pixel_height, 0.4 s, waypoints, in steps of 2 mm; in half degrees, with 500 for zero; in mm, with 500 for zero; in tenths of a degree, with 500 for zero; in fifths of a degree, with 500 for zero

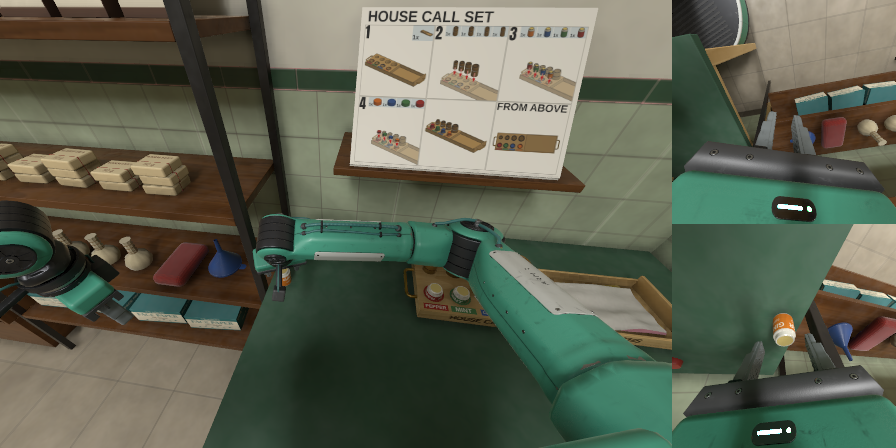R -137 518 434, -14 90 40, -96 -1 -29, 60. L -388 416 248, 0 99 13, -88 -7 47, 24. Base. Head -8 40. Camera 1415, 0 64 76, 100 0 0

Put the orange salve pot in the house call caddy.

R282271432 L117311500 B500500500
